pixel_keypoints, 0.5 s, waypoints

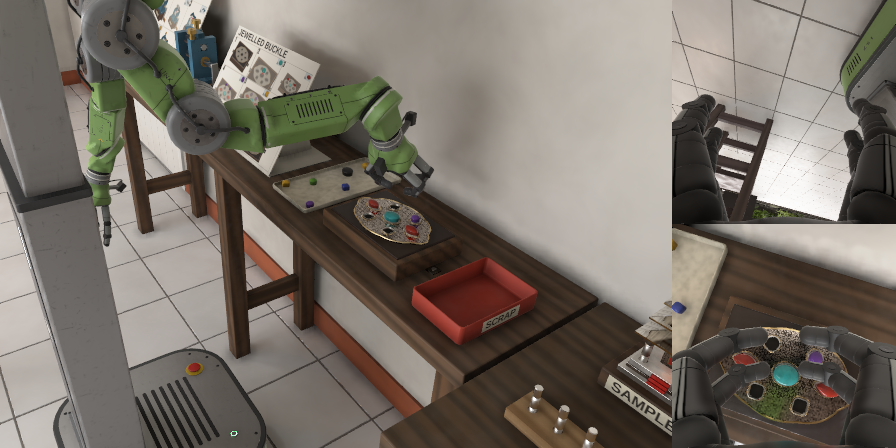R 140 -83 1237, 28 50 82, 81 32 -48, 26, tips 18 -21 131, 18 21 131, -18 21 130, -18 -21 130. L -678 11 1612, -36 85 39, 72 52 -46, 126, tips 18 74 147, 18 -74 147, -18 -74 147, -18 74 147. Base. Camera 1478, 3 -85 -53

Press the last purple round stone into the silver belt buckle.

R532373517525420516543424528t500501500i500500500m500500500r500500500 L260447500r500500500
